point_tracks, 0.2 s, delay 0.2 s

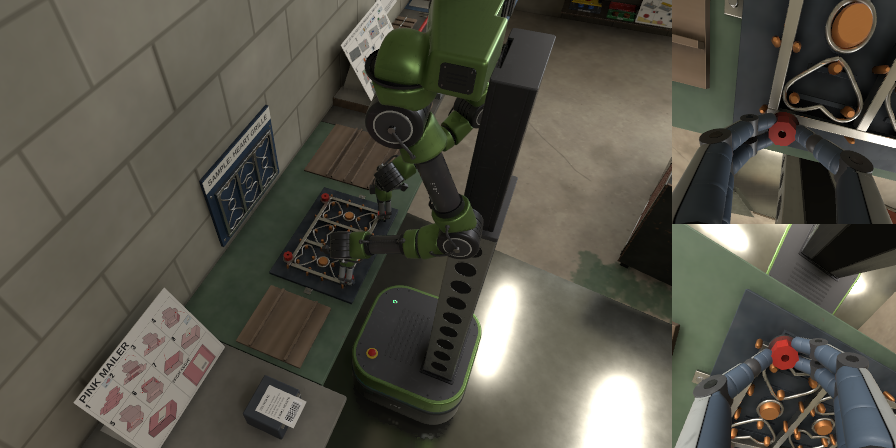R 164 -41 1813, 4 70 72, 17 70 -69, 19, tips 0 -19 144, 12 17 146, -12 17 146. L 42 166 1645, 1 69 72, 28 -70 66, 18, tips 0 18 144, 12 -17 146, -12 -17 146. Base. Camera 2211, -4 -65 -76
0: (382.0, 186.3, 1.727)
1: (379.8, 207.8, 1.826)
2: (382.3, 215.3, 1.799)
3: (0.000, -0.019, 0.144)
4: (0.012, 0.017, 0.146)
5: (-0.012, 0.017, 0.146)
10: (348.2, 250.2, 1.558)
11: (349.5, 270.1, 1.657)
12: (346.5, 279.0, 1.632)
13: (0.000, 0.018, 0.144)
14: (0.012, -0.017, 0.146)
15: (-0.012, -0.017, 0.146)
base: (0.000, 0.000, 0.000)

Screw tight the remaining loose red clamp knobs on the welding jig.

0: (383.9, 186.9, 1.725)
1: (383.3, 209.9, 1.818)
2: (379.2, 213.3, 1.807)
3: (0.000, 0.007, 0.131)
4: (0.012, -0.007, 0.136)
5: (-0.012, -0.004, 0.137)
10: (350.1, 252.0, 1.554)
11: (351.7, 274.1, 1.646)
12: (344.8, 275.5, 1.642)
13: (0.000, -0.009, 0.131)
14: (0.012, 0.004, 0.137)
15: (-0.012, 0.002, 0.138)
